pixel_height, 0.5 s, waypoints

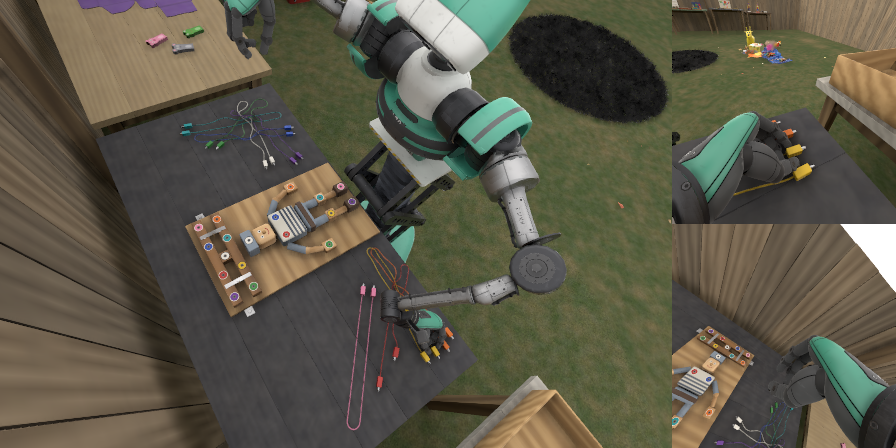R -110 415 594, 0 100 0, -84 0 -55, 8, tips 22 31 125, 21 63 125, 5 45 116, -9 32 67, -20 34 61. L 382 929 118, 27 79 -56, -90 1 -43, 7, tips 21 -31 125, 21 -63 126, 5 -43 115, -9 -33 67, -20 -34 60. Base. Camera 928, 11 88 46, 99 -12 0

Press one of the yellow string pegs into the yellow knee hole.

R253047513500500500501t500500500i500500500m500500500r500500500l501500501 L431346000500499500496t500495499i500506500m500493505r500500501l501500500 B500500500
